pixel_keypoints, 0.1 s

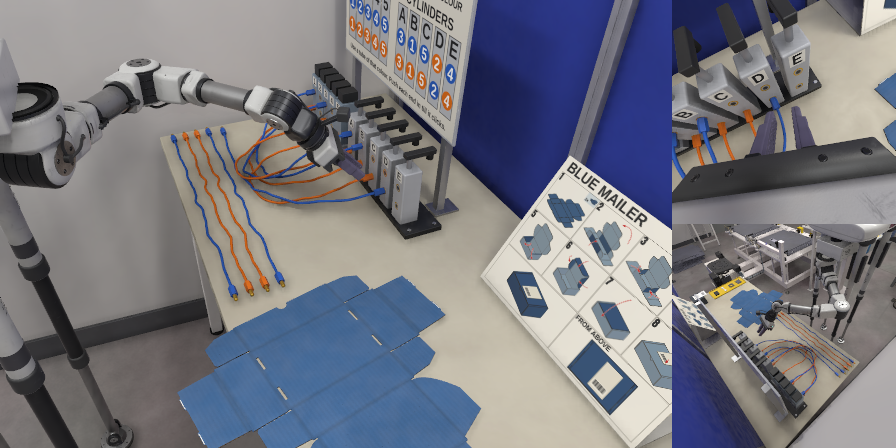R 46 -119 1268, 69 49 54, 15 63 -76, 22. Base. Camera 847, 0 -78 -63

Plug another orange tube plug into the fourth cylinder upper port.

R467379492506421485506438484 B500500500
